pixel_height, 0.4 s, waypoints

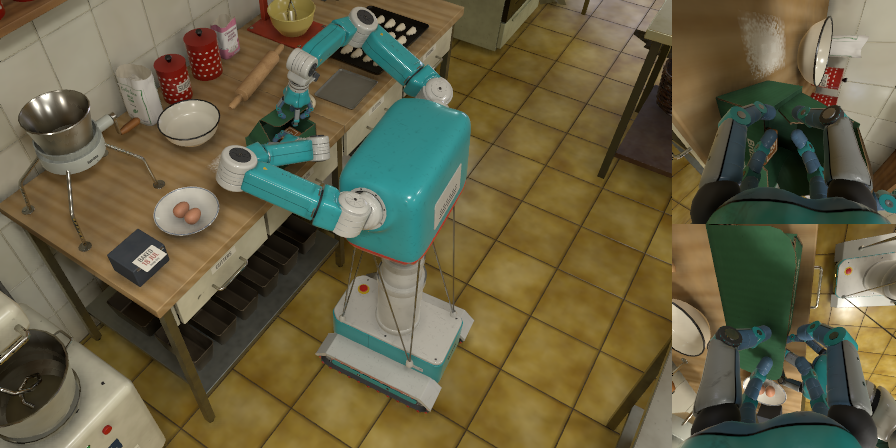R -163 1237 1499, -20 97 13, 14 16 -98, 42, tips 0 -27 123, 28 0 123, 0 28 123, -28 0 123. L -227 1327 1455, -67 48 56, -72 -60 -34, 28, tips 0 21 123, 21 0 123, 0 -21 123, -21 0 123. Base. Camera 1446, -2 76 65, 100 3 0

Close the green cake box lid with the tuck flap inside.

R292115209500500500501t500499501i500500500m500500500r499500500 L257157122476504476501t500500500i500500500m500500500r500500500 B500500500
